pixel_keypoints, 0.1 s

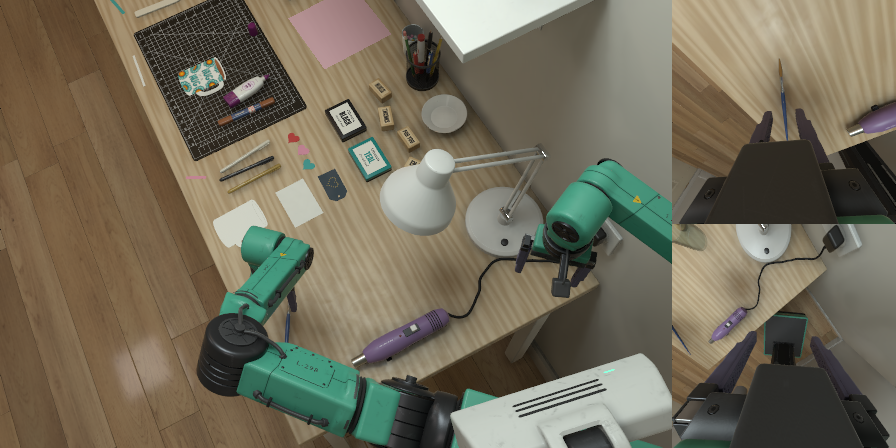R 352 82 1143, 10 41 91, 95 25 -21, 80. L -110 169 1413, 9 56 82, 99 -1 -10, 34. Camera 1423, -10 -41 -91

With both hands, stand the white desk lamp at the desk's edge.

R723530500679560500739583500 L436579503459621503433621503
